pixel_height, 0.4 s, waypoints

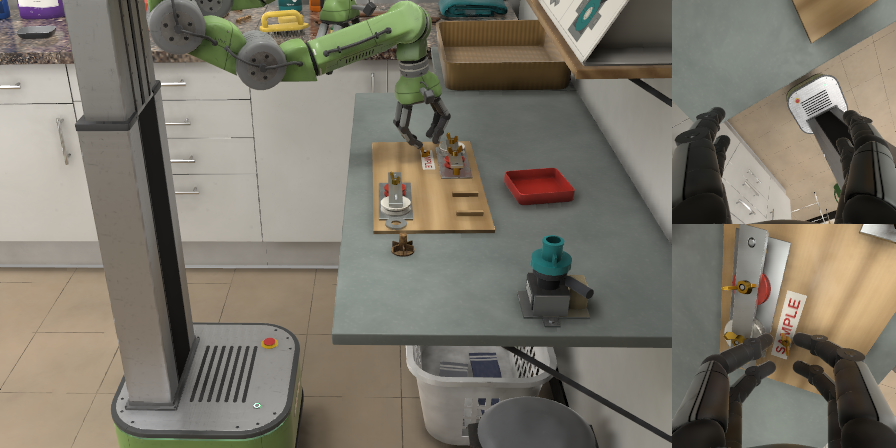R 169 673 1610, 15 99 4, -96 16 -25, 21, tips 19 -19 146, 18 18 146, -18 18 146, -18 -18 146. L -4 559 1812, 0 100 -2, -57 -2 -82, 126, tips 18 74 147, 18 -74 147, -18 -74 147, -18 74 147. Base. Camera 726, -1 48 88, 100 3 0

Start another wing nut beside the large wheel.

R423146031500500500494t500503500i500496499m500496499r500505499 L340058167 B500500500
